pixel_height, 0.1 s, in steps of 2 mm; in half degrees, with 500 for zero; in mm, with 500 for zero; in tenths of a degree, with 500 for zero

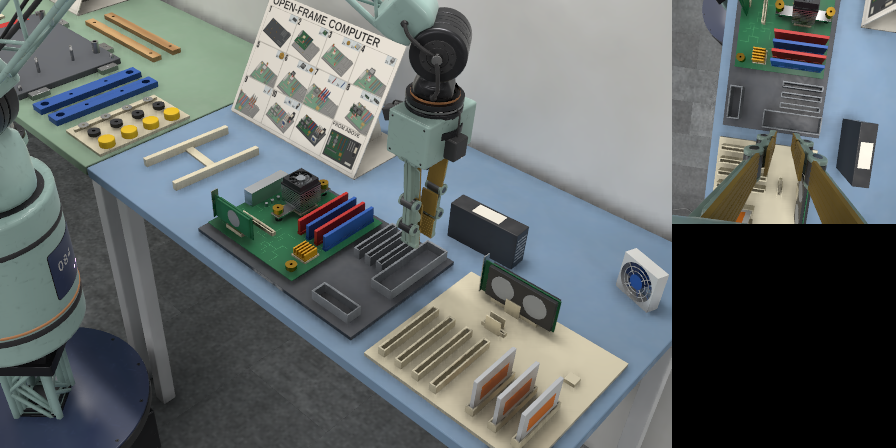R 148 823 1059, -2 100 1, 70 1 71, 30. Base. Camera 1744, 0 61 79, 100 -1 0

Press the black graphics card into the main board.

R449236460499501498500 B500500500
